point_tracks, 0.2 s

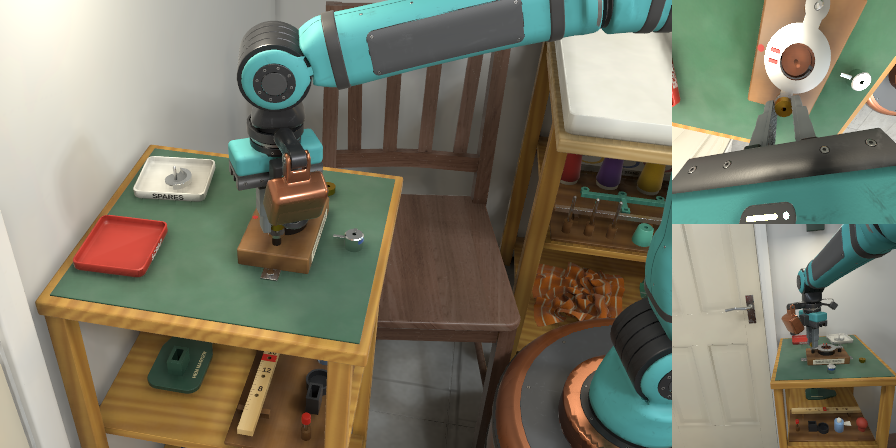R -79 -6 1011, -4 79 61, 94 -18 30, 20. Camera 1523, 3 -79 -61
0: (274.6, 141.6, 0.938)
1: (261.1, 221.4, 1.005)
2: (290.1, 215.9, 1.017)

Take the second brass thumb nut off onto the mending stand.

0: (274.5, 141.0, 0.938)
1: (270.2, 221.2, 1.005)
2: (281.3, 215.0, 1.017)
